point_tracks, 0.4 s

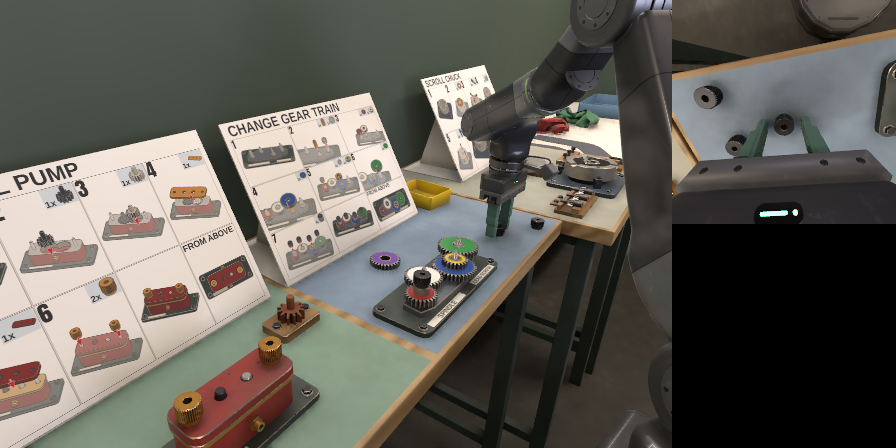R 344 6 993, 1 91 42, -70 31 -65, 47. Camera 442, -1 -91 -42
0: (504.7, 171.9, 0.943)
1: (503.9, 221.0, 1.015)
2: (489.1, 230.7, 0.971)

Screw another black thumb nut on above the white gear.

0: (504.5, 171.9, 0.942)
1: (498.7, 224.3, 0.999)
2: (494.3, 227.2, 0.986)
